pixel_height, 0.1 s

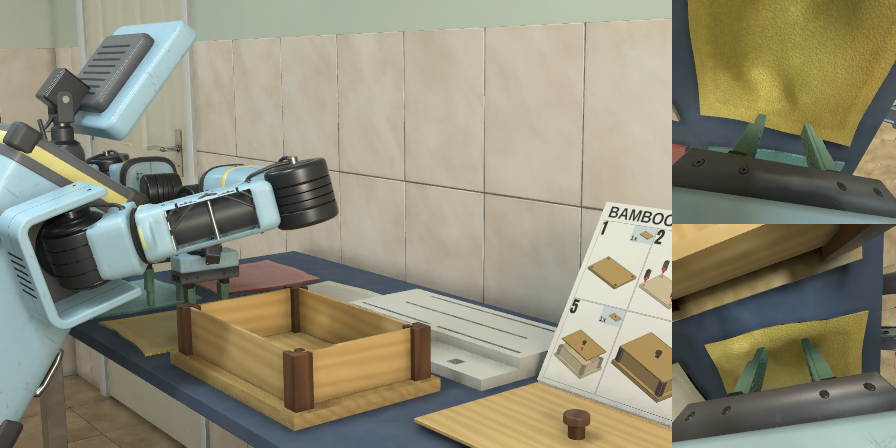R -238 460 1704, 0 100 0, -85 0 -52, 48. L -342 461 1877, -1 100 0, -85 -1 -52, 50. Base. Camera 503, 0 17 99, 100 2 0

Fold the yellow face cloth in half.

R207326028500500500500 L165303027500500500500 B500500500
